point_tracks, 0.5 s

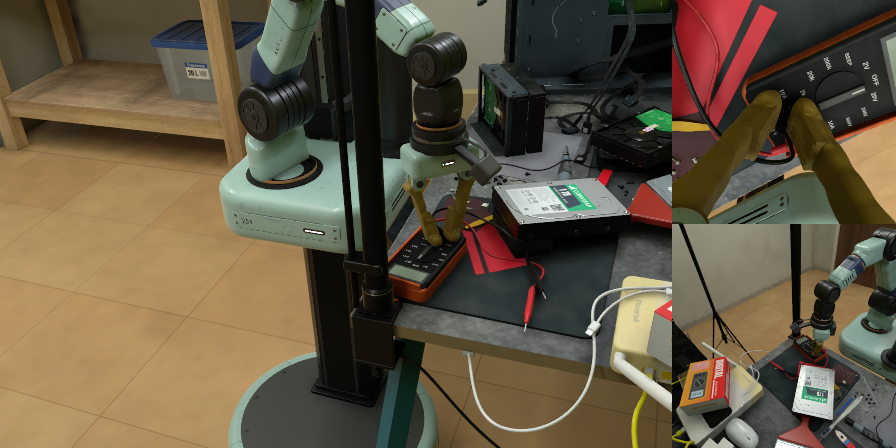R 136 9 918, 10 87 48, -95 22 -21, 7. Camera 541, -8 -85 -53
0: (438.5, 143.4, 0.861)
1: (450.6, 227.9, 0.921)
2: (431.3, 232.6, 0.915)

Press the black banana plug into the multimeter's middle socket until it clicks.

0: (438.1, 141.8, 0.859)
1: (447.7, 227.2, 0.919)
2: (433.3, 230.7, 0.914)
